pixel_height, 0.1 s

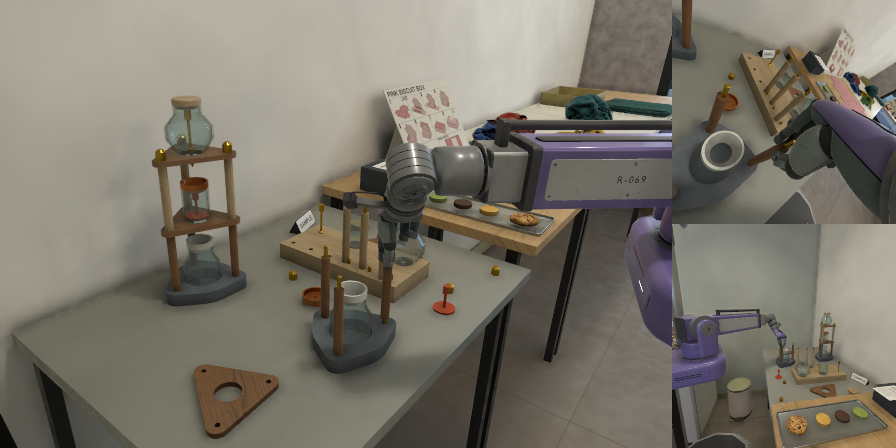R 100 420 821, 0 100 1, 2 -1 100, 9, tips 15 35 122, 23 58 122, 6 60 122, -8 29 64, -17 31 56. Base. Camera 587, 1 40 92, 100 -2 0

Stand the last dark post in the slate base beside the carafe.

R385258166499500500499t500499500i499501500m501501500r500500499l499500500 B500500500
